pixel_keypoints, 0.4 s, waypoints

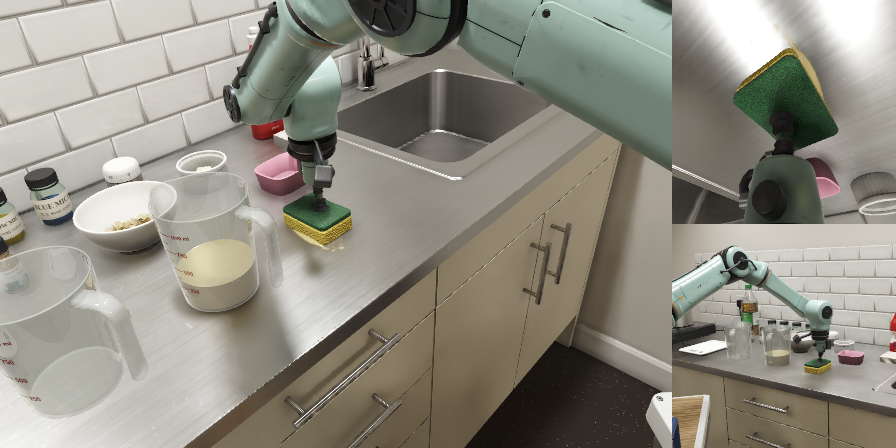R -25 -21 797, 7 83 55, -91 28 -30, 40. Camera 443, -7 -83 -55

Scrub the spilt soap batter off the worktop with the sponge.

R485382472509481475473498474
